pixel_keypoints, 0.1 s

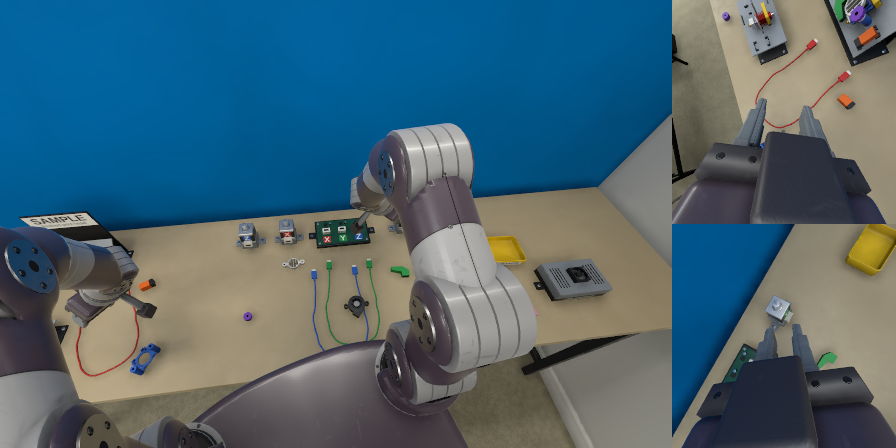R 169 -35 799, 47 13 87, 70 55 -46, 25. L -523 187 633, -62 49 61, 33 -54 77, 49. Base. Camera 770, 0 -61 -79

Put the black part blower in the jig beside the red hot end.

R546467499554473499567486499 L266599499275610499243647499 B493467500
